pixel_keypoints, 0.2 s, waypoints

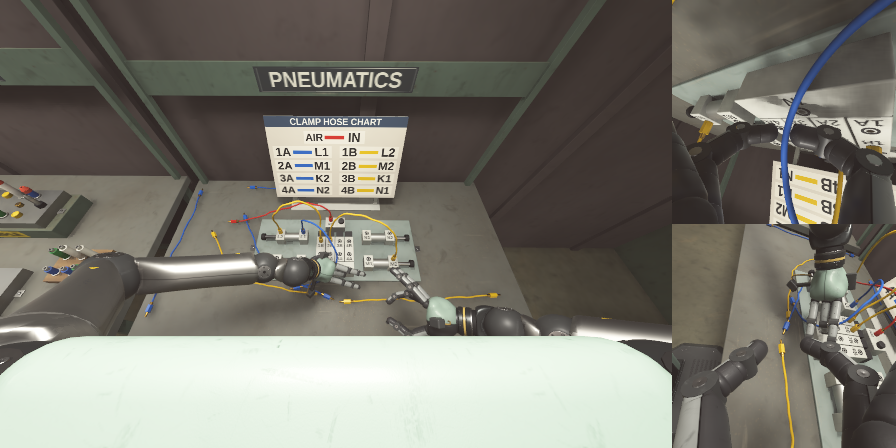R 145 223 574, -86 6 51, 3 -99 17, 30, tips 0 -24 145, 23 103 129, 0 23 147, -23 102 129. L 3 146 789, 48 9 87, -79 -38 48, 9, tips 0 14 129, 23 -103 129, 0 -13 130, -23 -102 129. Base. Head 0 57. Camera 818, 0 -54 -84

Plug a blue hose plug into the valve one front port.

R607639499555646498555611501t500500500i500500500m500500499r500500500 L481564499498558496501562502t500492498i500501501m500512497r500500501 B500500500
